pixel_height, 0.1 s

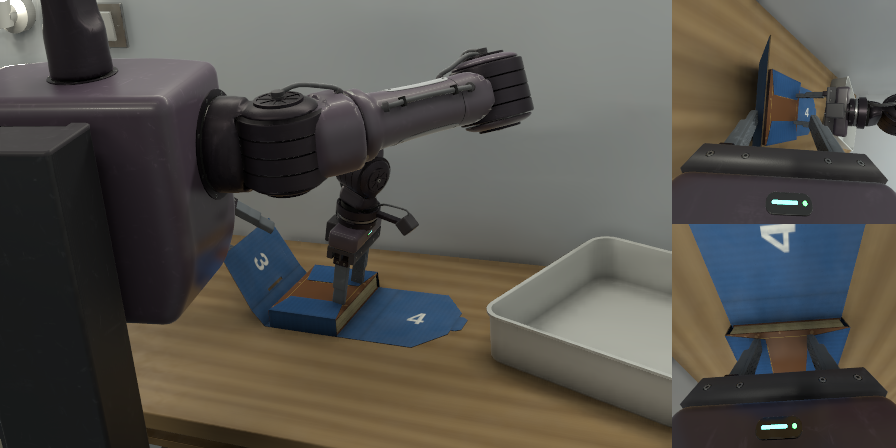R -46 758 1522, -18 98 9, -41 1 -91, 65. L -196 681 1560, 78 62 12, 62 -73 -29, 74. Base. Camera 802, -3 39 92, 100 9 0

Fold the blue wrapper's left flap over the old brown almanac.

R347288039499500501499 L261243126503495496468 B500500500
